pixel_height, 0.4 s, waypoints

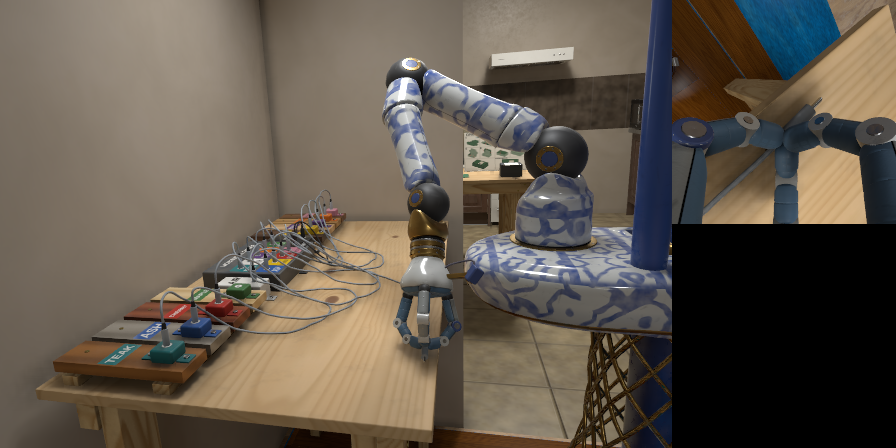R 120 380 692, -14 84 -52, -95 -27 -18, 2, tips 0 -9 132, 7 4 129, -8 7 132. Base. Camera 395, -1 23 97, 100 6 0

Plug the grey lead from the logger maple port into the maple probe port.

R424330048500500500498t500503498i500500501m503496497 B500500500
